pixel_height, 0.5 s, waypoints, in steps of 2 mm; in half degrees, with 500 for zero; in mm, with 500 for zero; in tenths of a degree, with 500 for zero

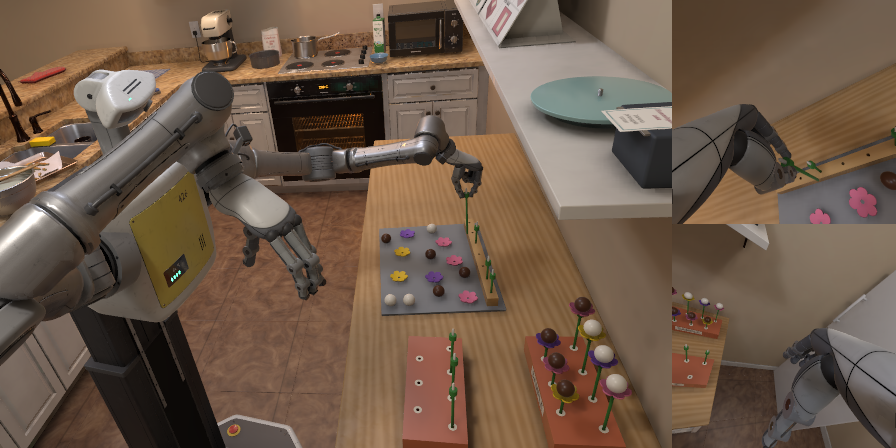R -124 428 578, 0 100 0, 81 0 -59, 104, tips 9 -10 133, 25 112 135, 7 113 135, -11 113 131. L 313 757 1315, 0 100 0, -99 0 -14, 4, tips 16 -35 134, 18 -61 135, 7 -48 68, -11 -46 60. Base. Camera 1776, -6 53 85, 99 11 0

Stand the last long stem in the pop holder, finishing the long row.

R281267674t500500500i500500500 L460226514500530500496t502484495i502515494m500501500r500500500 B500500500
